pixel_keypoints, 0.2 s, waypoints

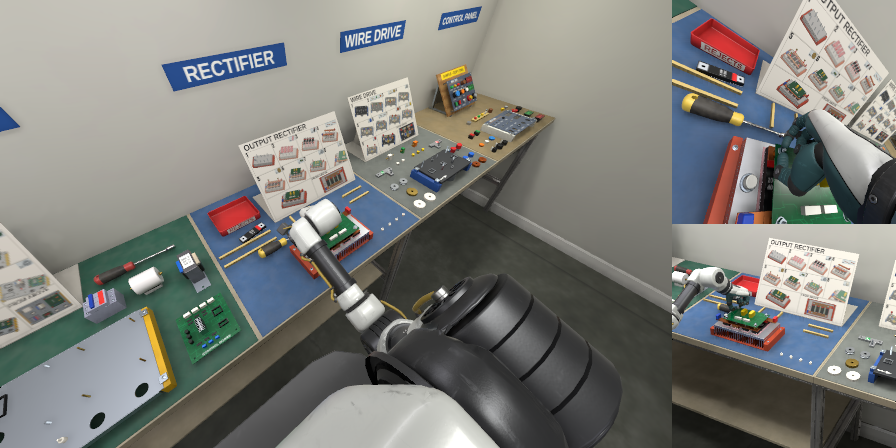R -87 28 806, -2 61 79, -37 -74 56, 1, tips 17 34 106, 19 56 108, 7 44 66, -10 40 59, -21 40 53. Base. Head -39 48. Camera 698, 0 -67 -74

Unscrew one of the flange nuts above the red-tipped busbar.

R472476504474513506471510497t502513494i501489493m500500497r500501498l500501498 B500500500
